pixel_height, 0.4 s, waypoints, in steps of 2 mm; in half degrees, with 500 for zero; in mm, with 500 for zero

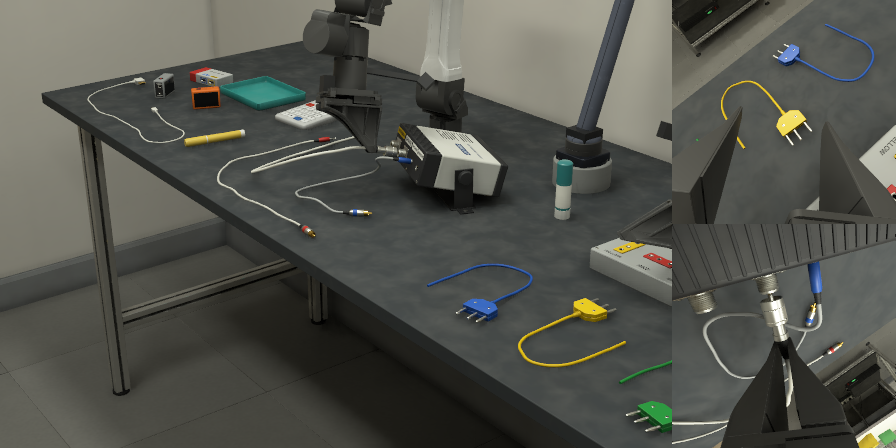R 41 650 1789, -8 92 -37, 27 -34 -90, 8. L 373 628 1364, -85 53 -7, 17 40 90, 75. Camera 1544, -1 40 91, 100 3 0

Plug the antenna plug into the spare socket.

R371145447500501501492 L627231458
